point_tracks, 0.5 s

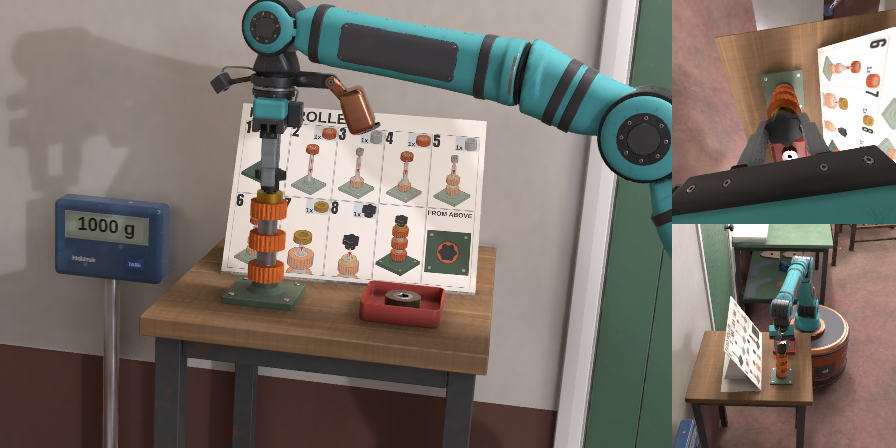R -101 -75 1643, -6 97 24, 6 -24 97, 42. Base. Camera 528, 6 -97 -24
0: (272.5, 95.2, 1.614)
1: (266.4, 178.0, 1.613)
2: (271.2, 170.0, 1.673)
base: (0.000, 0.000, 0.000)

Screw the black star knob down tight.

0: (273.2, 96.0, 1.614)
1: (271.0, 180.2, 1.605)
2: (267.2, 169.3, 1.682)
